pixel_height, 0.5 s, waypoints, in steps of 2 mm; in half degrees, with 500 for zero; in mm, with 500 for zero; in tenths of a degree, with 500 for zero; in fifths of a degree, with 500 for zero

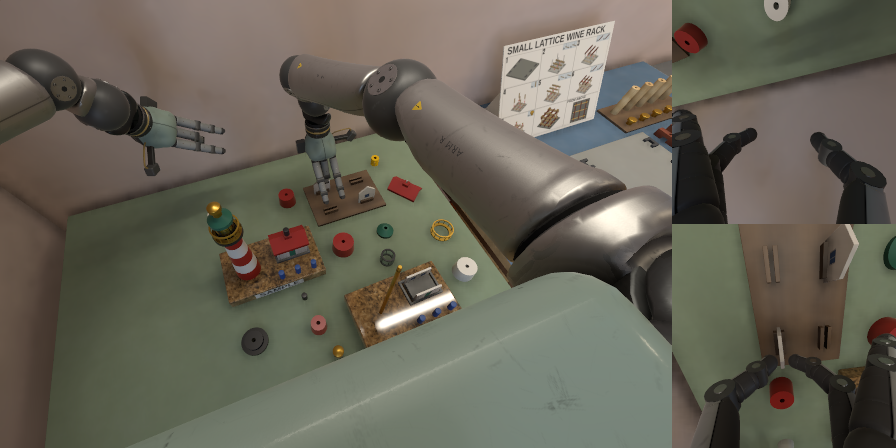R -38 650 575, 3 100 -8, 35 -9 -93, 12, tips 0 -17 144, 23 99 133, 0 13 145, -23 102 130. L -360 500 548, 4 83 56, -100 3 4, 61, tips 0 40 145, 23 -98 133, 0 -39 147, -23 -96 135. Base. Head -21 57. Camera 1531, 0 84 54, 100 0 0

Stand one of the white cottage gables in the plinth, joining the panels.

R321180429501500501501t500500501i500501499m500502502r500501499 L180140515500500500499t500500500i500496496m500500500r500496496 B500500500
